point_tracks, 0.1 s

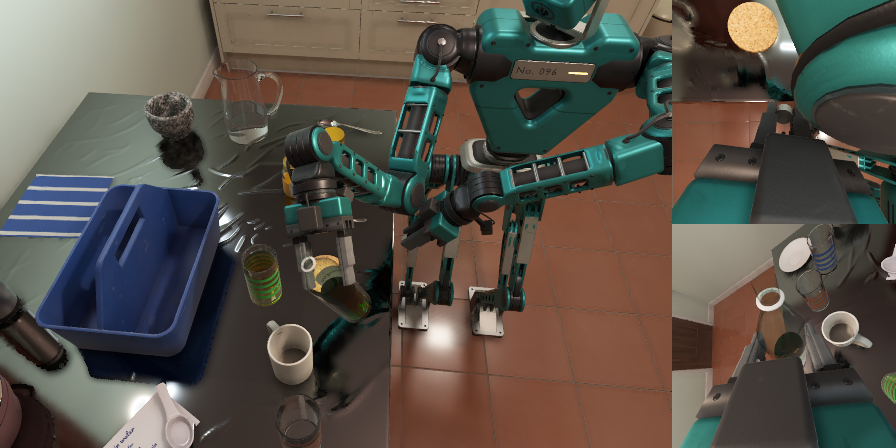R -12 86 737, 15 99 -3, -92 15 37, 57. L 158 30 1006, -54 42 72, 26 -74 62, 22. Camera 874, 0 -65 -76
0: (316.1, 202.4, 0.741)
1: (350.3, 275.6, 0.723)
2: (305.3, 280.9, 0.751)
10: (449.9, 212.3, 0.919)
11: (410.9, 229.7, 1.019)
12: (407.8, 244.7, 0.993)

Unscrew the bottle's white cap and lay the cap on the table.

0: (316.1, 201.9, 0.740)
1: (348.2, 275.4, 0.724)
2: (307.6, 280.2, 0.749)
10: (449.6, 219.3, 0.915)
11: (409.1, 240.2, 1.007)
12: (407.7, 247.9, 0.994)
